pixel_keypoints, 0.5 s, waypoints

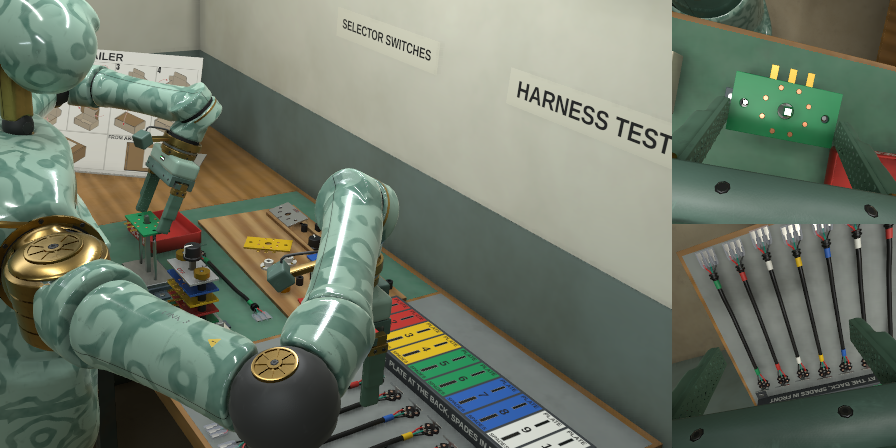R 9 173 1016, -6 91 42, -48 -39 78, 110. L -328 -15 1516, -39 90 18, -53 -38 76, 93. Base. Camera 764, 6 -91 -41

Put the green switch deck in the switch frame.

R514581500 L342412506308486503328519508 B500500500
